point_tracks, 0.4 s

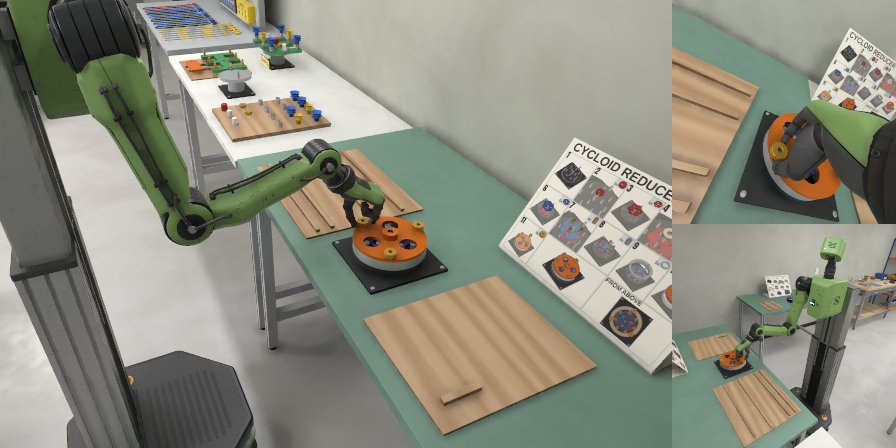R 64 -7 1172, -2 76 64, 97 -15 20, 18, tips 14 25 123, 16 71 125, 7 45 64, -10 43 56. Base. Camera 1570, 2 -83 -56
0: (365.3, 177.5, 1.094)
1: (354.7, 221.0, 1.168)
2: (370.1, 218.6, 1.175)
3: (0.014, 0.025, 0.123)
4: (0.016, 0.071, 0.125)
5: (0.007, 0.045, 0.064)
6: (-0.010, 0.043, 0.056)
base: (0.000, 0.000, 0.000)

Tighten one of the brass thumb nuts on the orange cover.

0: (364.6, 176.5, 1.098)
1: (353.4, 220.7, 1.169)
2: (370.1, 217.9, 1.178)
3: (0.015, 0.021, 0.124)
4: (0.015, 0.072, 0.125)
5: (0.006, 0.043, 0.073)
6: (-0.010, 0.041, 0.065)
